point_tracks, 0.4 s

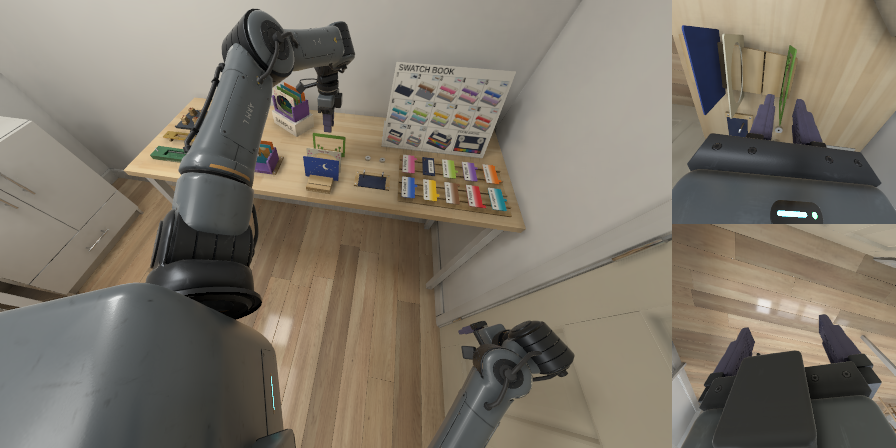R 361 330 574, 0 54 84, 25 81 -52, 94. L -26 -361 822, 0 54 84, 20 -82 53, 28. Base. Head 75 57. Camera 1461, 0 -54 -84
0: (505.7, 348.6, 0.473)
1: (463.4, 328.1, 0.604)
2: (489.3, 377.8, 0.544)
10: (326.9, 90.8, 0.721)
11: (329.3, 120.9, 0.835)
12: (326.5, 128.6, 0.809)
base: (0.000, 0.000, 0.000)
head: (1.314, 1.001)

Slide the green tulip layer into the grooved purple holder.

0: (505.7, 348.7, 0.473)
1: (463.3, 328.2, 0.604)
2: (489.3, 377.9, 0.544)
10: (326.9, 103.4, 0.756)
11: (328.8, 132.0, 0.865)
12: (327.0, 136.9, 0.849)
